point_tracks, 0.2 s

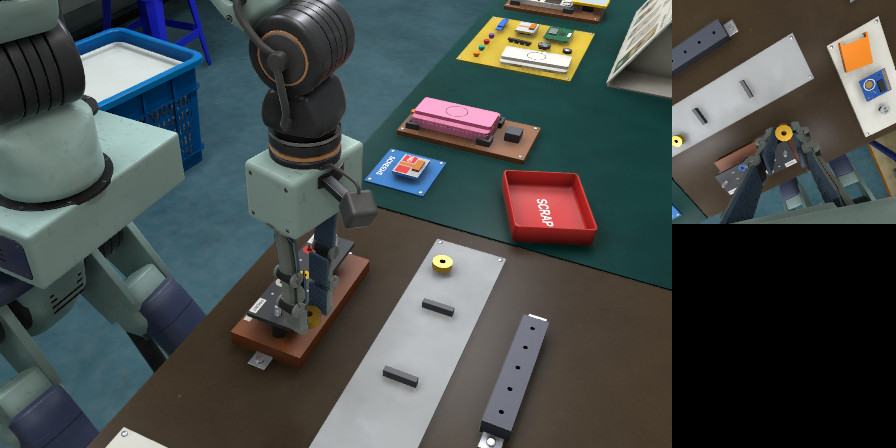R -29 82 722, -1 81 59, -64 45 -62, 26. Camera 613, 0 -80 -60
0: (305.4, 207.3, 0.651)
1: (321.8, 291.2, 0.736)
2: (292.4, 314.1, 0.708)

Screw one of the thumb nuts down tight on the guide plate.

0: (277.9, 190.5, 0.682)
1: (288.0, 277.4, 0.761)
2: (277.1, 288.0, 0.747)
